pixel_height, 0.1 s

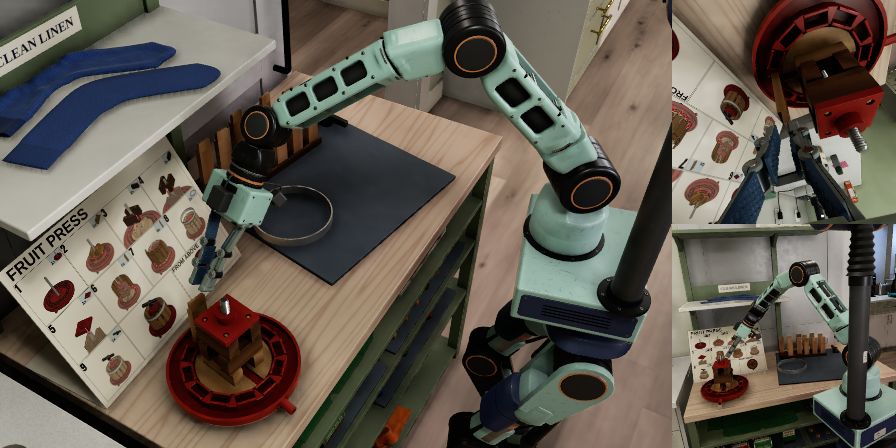R -228 933 867, -40 80 -45, 74 0 -67, 14. Base. Camera 1108, 0 68 73, 100 0 0

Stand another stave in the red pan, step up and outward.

R213256182500511498499 B500500500
